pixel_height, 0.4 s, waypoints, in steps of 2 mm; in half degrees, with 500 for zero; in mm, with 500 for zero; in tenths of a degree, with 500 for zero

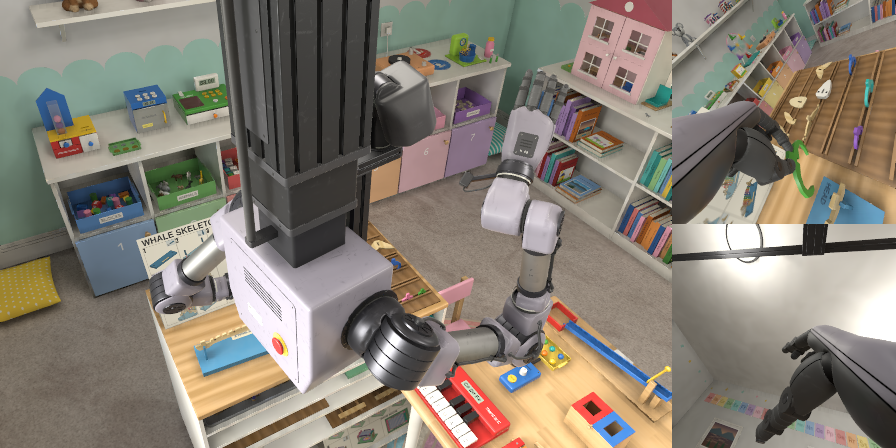R 366 479 936, 39 -4 92, 0 -100 -4, 96, tips 15 -12 123, 26 105 124, 5 106 125, -16 106 122, -40 102 103. L -92 1198 1204, -2 100 2, -15 2 -99, 1, tips 15 -35 124, 21 -59 125, 5 -45 63, -12 -43 55, -28 -40 51. Base. Camera 1388, 1 64 77, 100 -2 0

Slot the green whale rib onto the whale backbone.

R526104455t500500500i500500500r500500500 L275281109501450501499t502491498i499509497m500500500r500500500l500500500 B500500500
